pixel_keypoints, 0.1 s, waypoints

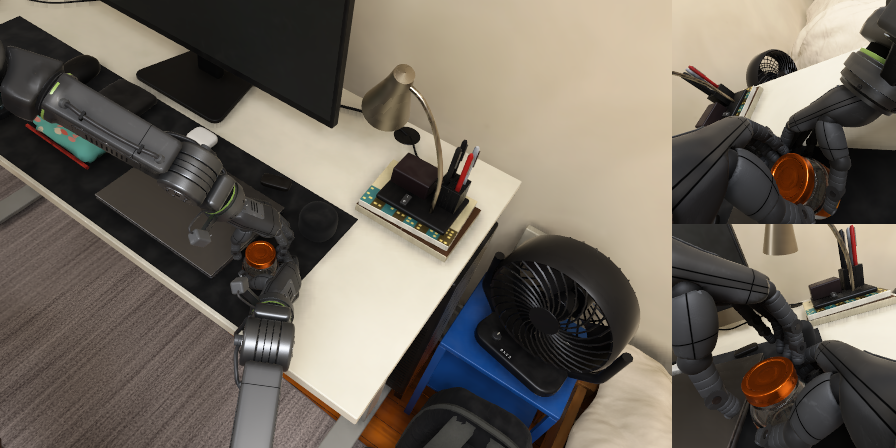R -127 69 946, -60 -24 77, 77 -44 46, 52, tips 12 8 104, 18 71 105, 4 74 106, -10 71 102, -23 68 92. L -124 47 917, -13 63 76, -98 6 -21, 55, tips 13 -5 105, 18 -73 106, 3 -73 105, -11 -75 102, -23 -75 92. Camera 824, 11 -63 -77

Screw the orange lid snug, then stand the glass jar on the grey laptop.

R462596501409572505438549498t501535491i498480497m499488498r499495499l500501500 L426466500407560485442519515t500500500i500499500m500499500r500501500l500500500
